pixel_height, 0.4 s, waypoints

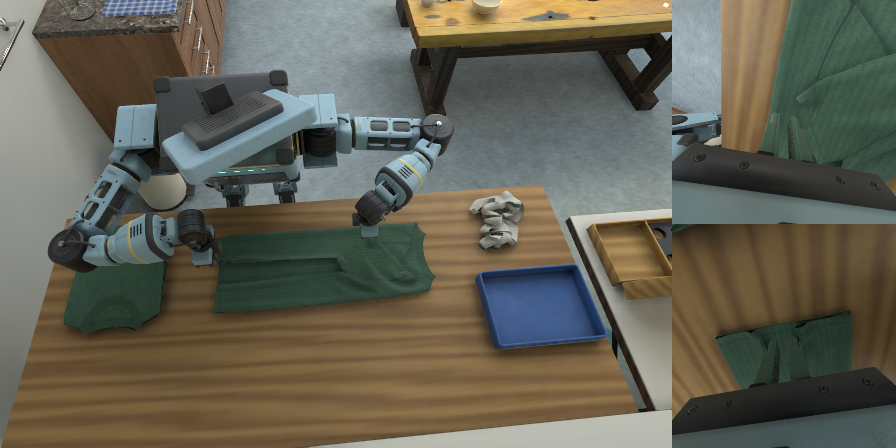R -364 1081 481, 0 100 -1, -9 1 100, 14. L 97 1085 602, -2 97 25, 8 25 -96, 12. Base. Camera 1172, 1 87 49, 100 -1 0

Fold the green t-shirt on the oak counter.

R212260091 L363226086 B481504500
